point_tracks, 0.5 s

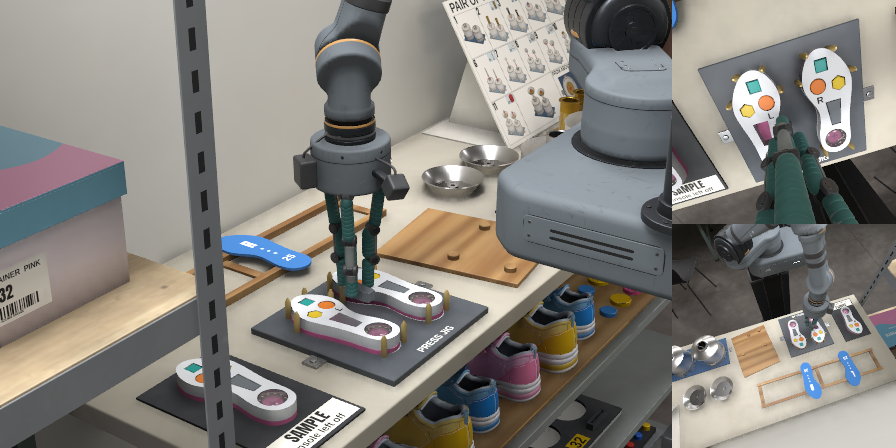R 24 73 1465, 3 91 41, 18 -41 89, 22. Camera 740, -2 -91 -41
0: (350.9, 194.1, 1.415)
1: (350.7, 286.0, 1.446)
2: (356.0, 271.3, 1.483)

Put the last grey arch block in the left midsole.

0: (336.8, 214.2, 1.400)
1: (337.2, 306.1, 1.432)
2: (341.0, 292.6, 1.465)
